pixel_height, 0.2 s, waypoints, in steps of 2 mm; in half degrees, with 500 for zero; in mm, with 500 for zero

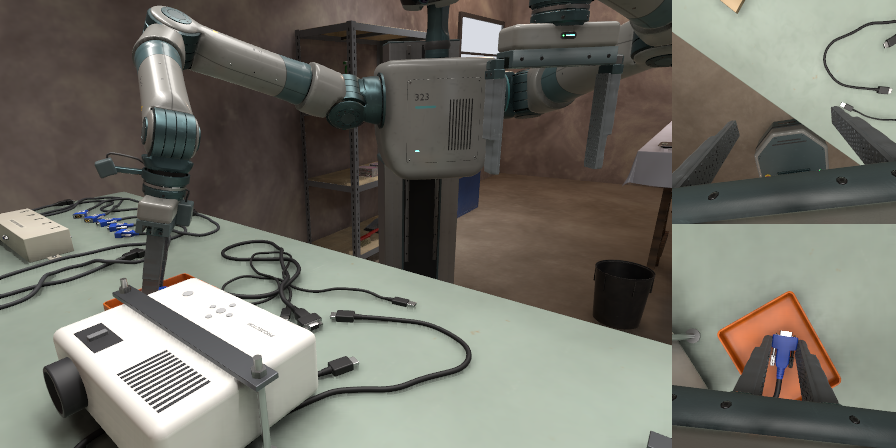R -317 304 635, -25 97 -5, -19 0 98, 33. L 272 101 560, 0 100 0, -100 0 -7, 128. Camera 1137, -1 30 95, 100 4 0

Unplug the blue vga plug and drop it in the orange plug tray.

R152295411500500500467 L542161518500500500500
